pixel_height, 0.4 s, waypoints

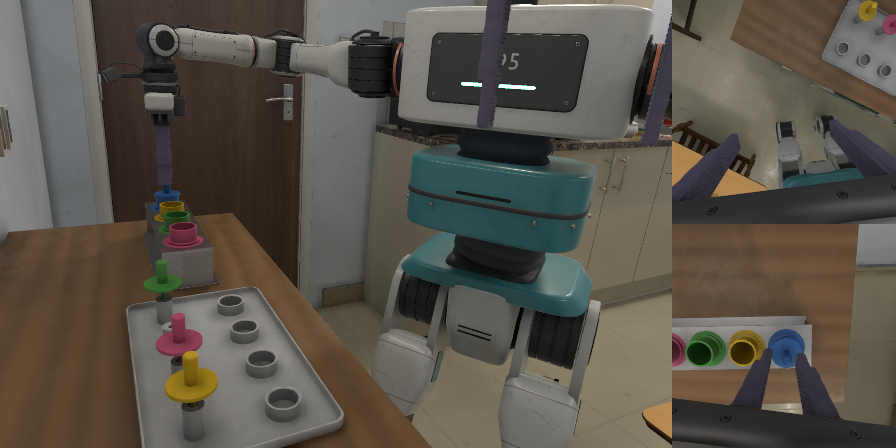R -335 231 949, 0 100 0, -27 0 96, 34. L 211 40 447, 0 100 0, -86 0 52, 128. Base. Camera 367, 2 32 95, 100 -5 0

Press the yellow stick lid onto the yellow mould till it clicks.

R165171162500500500500 L562121327 B500500500
